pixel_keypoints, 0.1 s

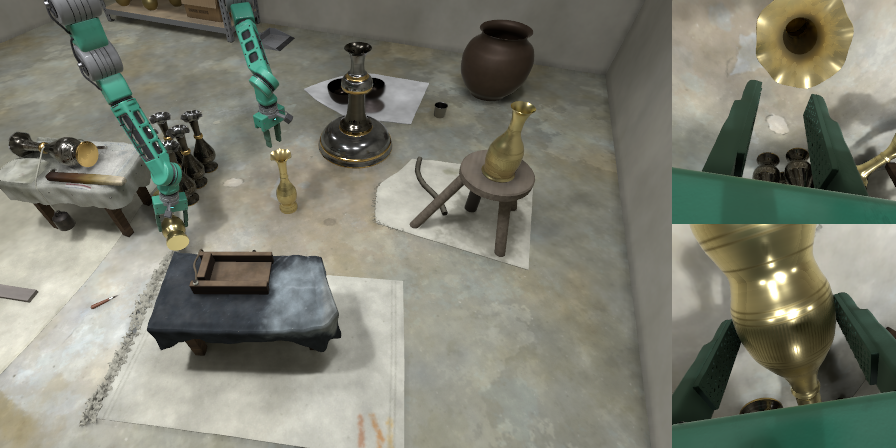R -622 8 1442, -18 74 65, -86 20 -47, 82. L -233 -304 1426, 2 67 74, -64 57 -51, 37. Base. Camera 1168, -1 -67 -74

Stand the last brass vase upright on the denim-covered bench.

R337467485352501485327508488 L434336491430387485448370498 B500500500
